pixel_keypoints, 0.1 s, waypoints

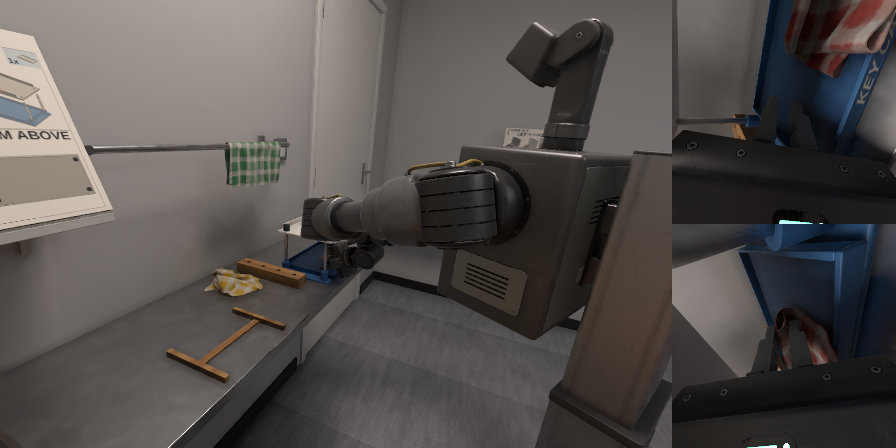R 24 100 1299, -90 30 31, 34 94 7, 14. L -46 137 1151, -71 21 67, 35 93 7, 15. Base. Camera 487, 7 -96 -28

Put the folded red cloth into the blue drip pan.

R533523500504527499507543500 L511550500488564500484550500 B500500500
